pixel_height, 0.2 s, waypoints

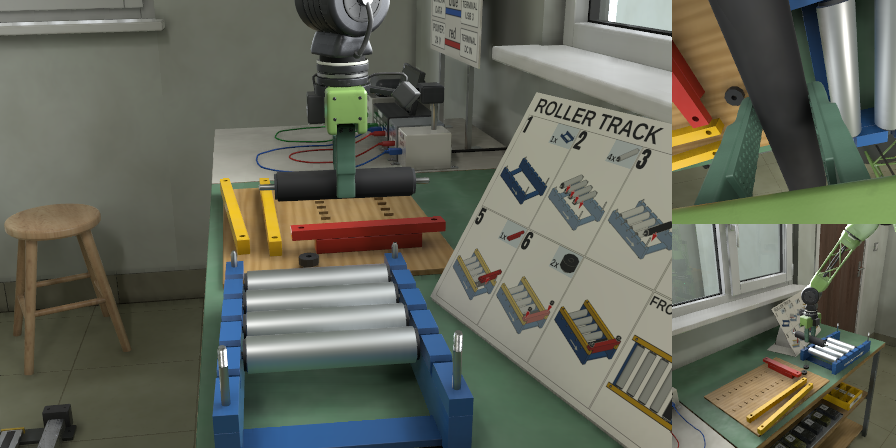R 5 285 961, 0 100 1, 8 1 -100, 37. Base. Camera 434, -1 32 95, 100 2 0

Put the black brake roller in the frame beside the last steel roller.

R342199150499501500464
